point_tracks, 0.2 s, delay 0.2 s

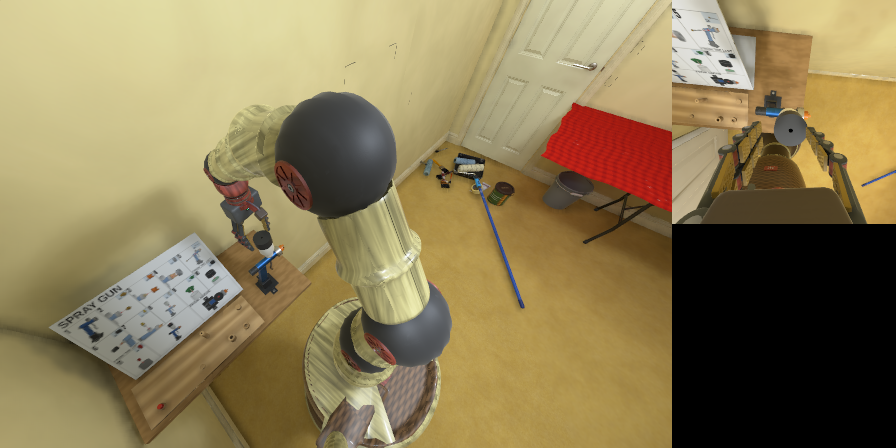R -253 35 769, 0 59 81, 56 -67 49, 70. Base. Camera 951, 0 -60 -80
0: (244.5, 210.0, 0.672)
1: (245.2, 244.0, 0.747)
2: (265.7, 224.5, 0.791)
base: (0.000, 0.000, 0.000)

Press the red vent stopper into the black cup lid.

0: (215.3, 233.8, 0.617)
1: (221.3, 269.4, 0.688)
2: (240.7, 244.6, 0.738)
